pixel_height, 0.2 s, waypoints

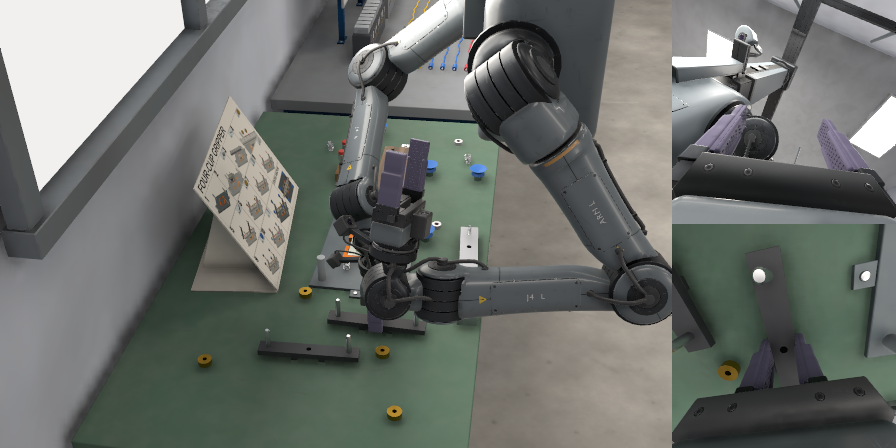R 37 1171 1369, 0 100 0, 20 0 98, 30. L 76 618 1075, 16 -95 28, -38 -32 -87, 94. Base. Camera 1191, -2 56 83, 100 4 0

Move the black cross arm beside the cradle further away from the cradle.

R376319020500500500515 L407153574
